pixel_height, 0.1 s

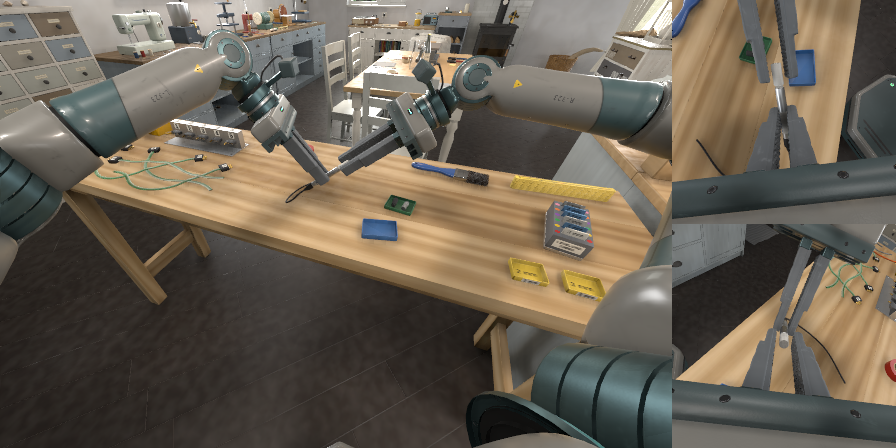R 22 267 490, -82 58 1, -12 -18 98, 21. L -30 296 490, 58 82 0, -1 0 -100, 10. Camera 419, 0 66 75, 100 0 0

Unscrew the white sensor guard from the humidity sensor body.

R346163151490508500500 L321175122500500500490
